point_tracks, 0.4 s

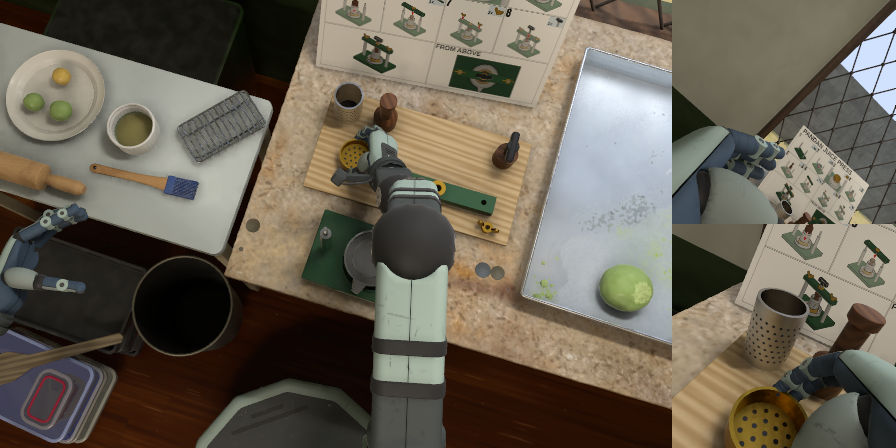R 38 -125 1117, -45 6 89, 32 -92 22, 52, tips 12 6 104, 20 70 105, 5 71 105, -8 34 51. L -317 30 755, 98 -20 0, 19 92 -34, 81, tips 13 10 103, 18 -89 104, 3 -89 105, -11 -90 102. Base. Camera 1093, 0 -22 -98
0: (391.5, 141.8, 1.010)
1: (349.8, 171.6, 1.109)
2: (362.4, 135.7, 1.125)
3: (0.012, 0.006, 0.104)
4: (0.020, 0.070, 0.105)
5: (0.005, 0.071, 0.105)
6: (-0.008, 0.034, 0.051)
10: (-22.9, 267.5, 0.756)
11: (75.9, 287.4, 0.739)
12: (72.0, 209.7, 0.772)
13: (0.013, 0.010, 0.103)
14: (0.018, -0.089, 0.104)
15: (0.003, -0.089, 0.105)
16: (-0.011, -0.090, 0.102)
base: (0.000, 0.000, 0.000)

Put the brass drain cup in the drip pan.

0: (393.4, 158.3, 0.978)
1: (351.5, 177.7, 1.081)
2: (366.9, 150.3, 1.093)
3: (0.013, 0.024, 0.102)
4: (0.019, 0.060, 0.104)
5: (0.005, 0.062, 0.104)
6: (-0.008, 0.035, 0.048)
10: (-22.8, 267.3, 0.756)
11: (76.0, 287.3, 0.739)
12: (72.1, 209.6, 0.772)
